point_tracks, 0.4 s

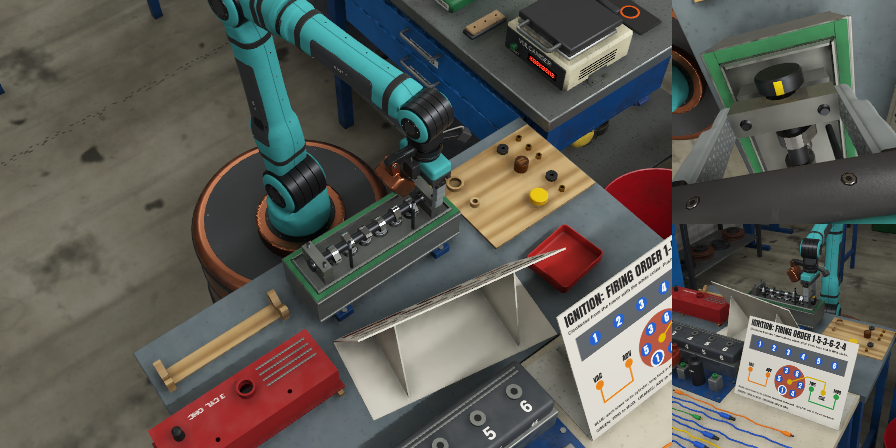R 186 -76 1762, 7 58 81, 57 65 -51, 79. Camera 1553, -7 -58 -81
0: (424.1, 150.2, 1.665)
1: (408.8, 172.7, 1.787)
2: (437.9, 201.9, 1.737)

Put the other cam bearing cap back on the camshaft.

0: (424.0, 153.7, 1.674)
1: (410.2, 177.2, 1.794)
2: (436.3, 203.5, 1.748)
